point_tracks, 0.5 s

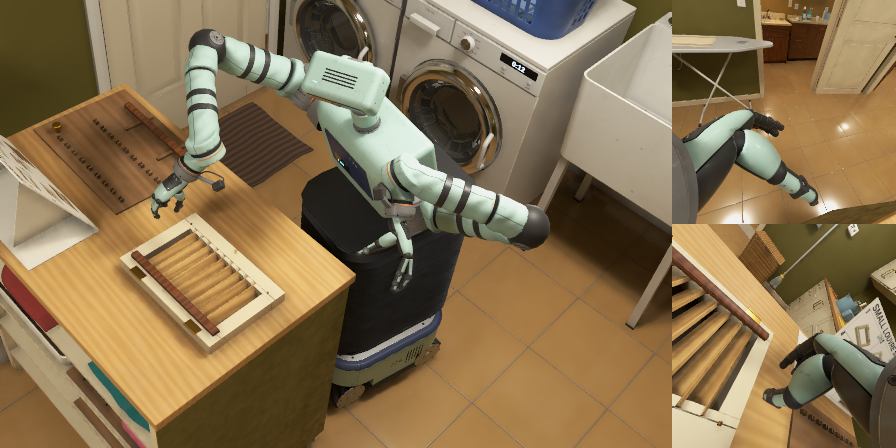R -399 -28 1872, -17 59 79, -84 32 -43, 22, tips 12 15 104, 13 63 105, 6 37 62. L 86 95 1616, -66 73 19, -70 -69 19, 81, tips 13 10 103, 18 -89 104, 3 -89 105. Base. Camera 1505, 10 -67 -74
0: (166.5, 178.9, 1.777)
1: (174.4, 208.4, 1.881)
2: (157.8, 214.0, 1.863)
3: (0.012, 0.015, 0.104)
4: (0.013, 0.063, 0.105)
5: (0.006, 0.037, 0.062)
10: (416.8, 226.8, 1.593)
11: (359.5, 252.4, 1.625)
12: (394.6, 286.7, 1.607)
13: (0.013, 0.010, 0.103)
14: (0.018, -0.089, 0.104)
15: (0.003, -0.089, 0.105)
base: (0.000, 0.000, 0.000)

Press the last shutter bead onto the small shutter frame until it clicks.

0: (165.0, 145.6, 1.857)
1: (170.6, 172.5, 1.965)
2: (155.4, 178.3, 1.946)
4: (0.013, 0.062, 0.105)
10: (416.7, 226.7, 1.593)
11: (359.4, 252.4, 1.626)
12: (394.5, 286.7, 1.607)
